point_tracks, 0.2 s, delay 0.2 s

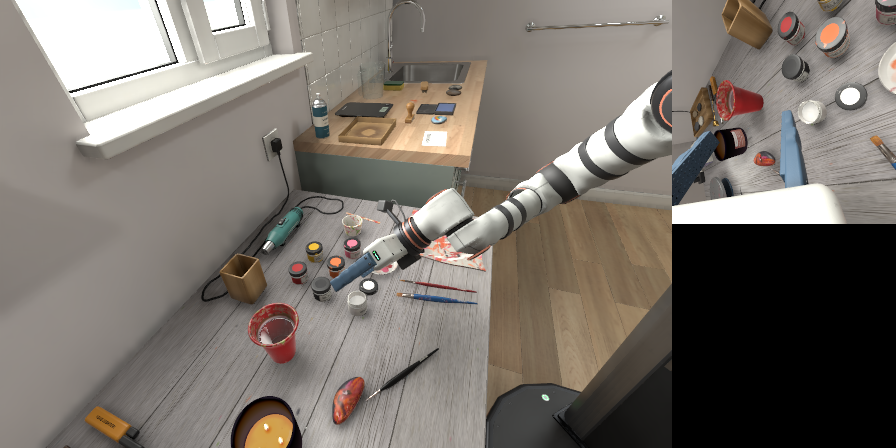R 58 98 643, -66 58 48, 53 -9 85, 96. Camera 1345, -9 -79 -60
0: (407.3, 238.0, 0.586)
1: (349.2, 276.6, 0.594)
2: (374.4, 264.2, 0.692)

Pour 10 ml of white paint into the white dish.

0: (421.1, 247.3, 0.615)
1: (371.9, 291.6, 0.628)
2: (379.4, 258.0, 0.725)
